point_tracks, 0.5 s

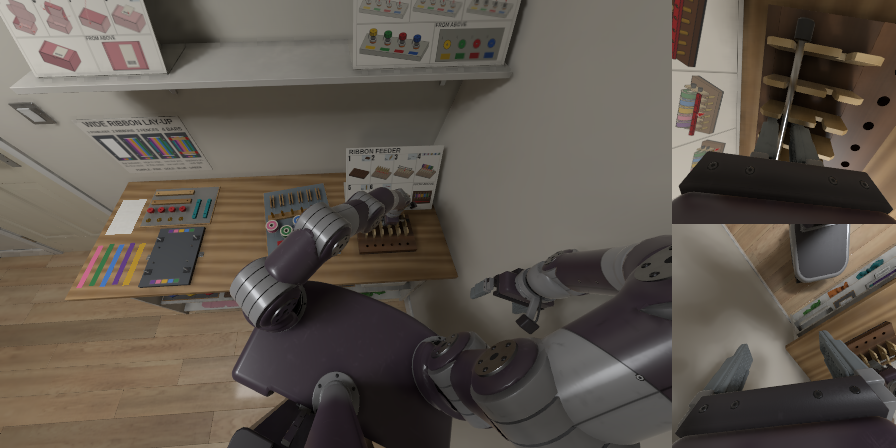R 418 199 586, 0 51 86, -93 -31 18, 94. L 220 -13 1010, -2 33 94, 6 94 -33, 20. Base. Head 21 59. Camera 913, 0 -51 -86
0: (528.5, 286.7, 0.483)
1: (518.1, 307.4, 0.576)
2: (471.8, 291.2, 0.597)
10: (390.7, 209.8, 0.897)
11: (384.3, 224.3, 1.003)
12: (383.2, 216.0, 1.017)
base: (0.000, 0.000, 0.000)
head: (0.367, 1.031)

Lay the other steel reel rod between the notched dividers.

0: (528.5, 286.7, 0.483)
1: (518.2, 307.3, 0.576)
2: (471.8, 291.2, 0.597)
10: (391.1, 204.6, 0.865)
11: (384.5, 220.3, 0.971)
12: (383.3, 211.8, 0.985)
